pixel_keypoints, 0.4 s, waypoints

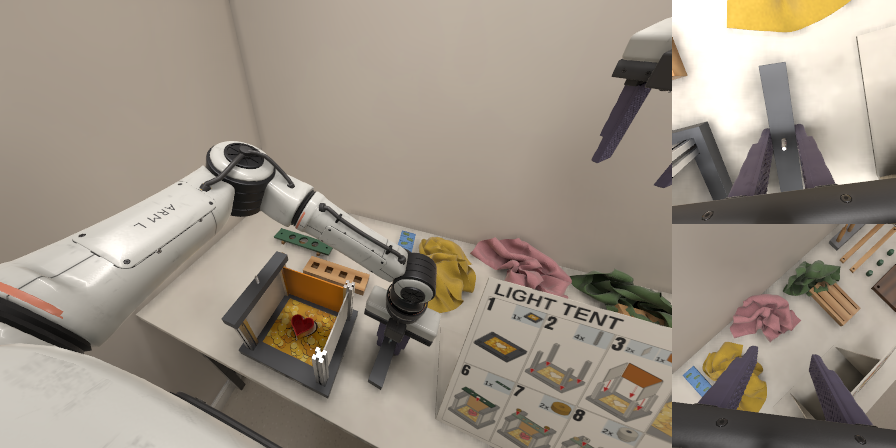R 447 -90 335, 33 65 68, 27 63 -73, 69. L 124 278 521, 0 75 66, 88 32 -36, 30. Base. Head 22 41. Camera 566, 0 -75 -66

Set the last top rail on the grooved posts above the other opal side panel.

R854277500 L563630460558673477550666457 B500500500
